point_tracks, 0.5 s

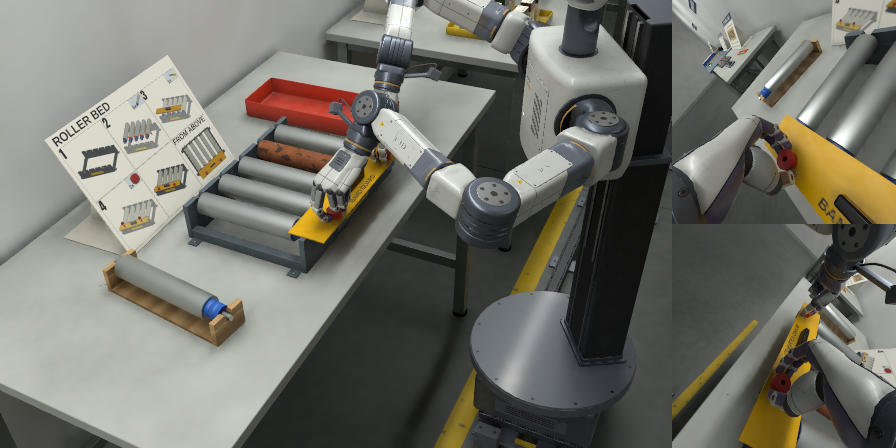R 108 -161 1729, 6 79 61, -44 57 -70, 26, tips 21 26 125, 24 67 125, 6 68 126, -9 40 58, -22 40 53. L -5 -28 1564, 4 79 61, 77 -42 49, 27, tips 14 -25 124, 24 -67 125, 6 -67 125, -10 -40 59, -21 -40 53. Base. Camera 1032, -5 -79 -60
0: (381.8, 104.6, 1.656)
1: (386.9, 146.6, 1.745)
2: (378.8, 156.9, 1.713)
3: (0.021, 0.026, 0.125)
4: (0.024, 0.067, 0.125)
5: (0.006, 0.068, 0.126)
6: (-0.009, 0.040, 0.058)
7: (-0.022, 0.040, 0.053)
10: (329.7, 159.9, 1.491)
11: (341.3, 204.7, 1.576)
12: (323.4, 214.1, 1.553)
13: (0.014, -0.025, 0.124)
14: (0.024, -0.067, 0.125)
15: (0.006, -0.067, 0.125)
16: (-0.010, -0.040, 0.059)
17: (-0.021, -0.040, 0.053)
base: (0.000, 0.000, 0.000)

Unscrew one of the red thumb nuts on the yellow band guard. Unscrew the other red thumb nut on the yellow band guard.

0: (381.0, 104.2, 1.656)
1: (386.4, 145.2, 1.749)
2: (377.6, 157.9, 1.708)
3: (0.016, 0.020, 0.124)
4: (0.023, 0.073, 0.125)
5: (0.006, 0.073, 0.125)
6: (-0.009, 0.039, 0.063)
7: (-0.022, 0.040, 0.057)
10: (328.8, 159.5, 1.492)
11: (342.2, 203.3, 1.579)
12: (321.9, 215.4, 1.549)
13: (0.016, -0.020, 0.124)
14: (0.024, -0.072, 0.125)
15: (0.006, -0.072, 0.125)
16: (-0.010, -0.041, 0.064)
17: (-0.020, -0.038, 0.058)
